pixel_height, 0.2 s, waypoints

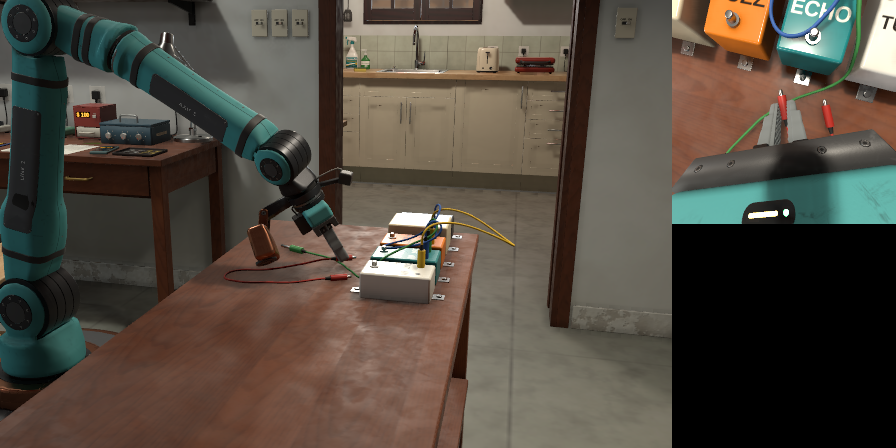R 10 418 1313, 48 87 11, 23 0 -97, 10. Camera 452, 0 26 96, 100 0 0

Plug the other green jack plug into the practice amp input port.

R317250041500495500490
